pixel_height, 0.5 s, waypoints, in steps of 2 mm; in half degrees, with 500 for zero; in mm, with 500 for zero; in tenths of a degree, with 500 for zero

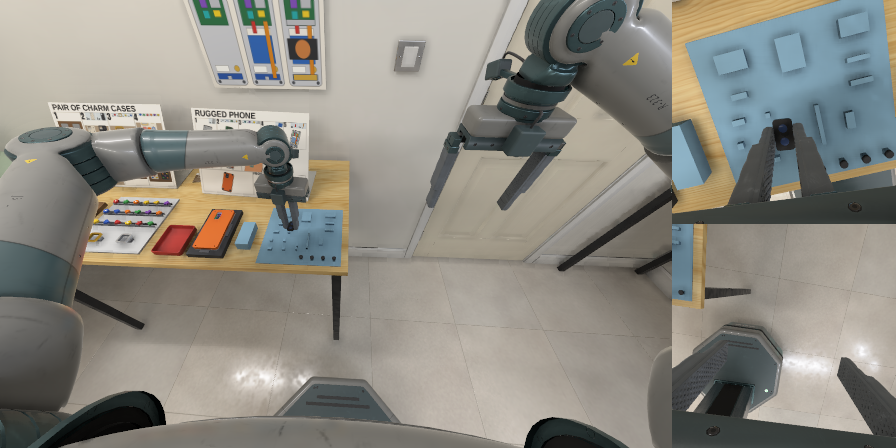R 255 294 320, 0 100 0, 100 0 -5, 128. L -138 514 454, 0 100 0, 99 0 -15, 22. Base. Camera 1382, 0 75 66, 100 0 0

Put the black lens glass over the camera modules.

R467199544 L227208438499492501499 B500500500
